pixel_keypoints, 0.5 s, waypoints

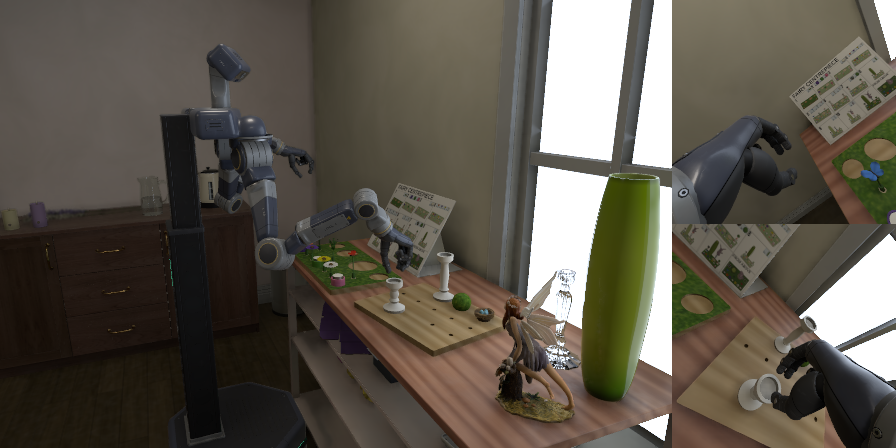R 173 128 1429, 1 97 25, 86 -14 50, 27, tips 15 26 124, 24 68 125, 6 69 125, -10 40 66, -21 39 59. L -132 -217 2050, 35 88 32, -91 40 -13, 28, tips 15 -26 124, 23 -68 125, 6 -69 125, -10 -41 66, -21 -39 59. Base. Camera 638, -2 -97 -25

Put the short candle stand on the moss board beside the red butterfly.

R558504501548566497565561504t500486500i500514500m500513500r500500499l501499500 L458383500462427500474418500t500501500i500500500m500500500r500500500l501500499 B500500500
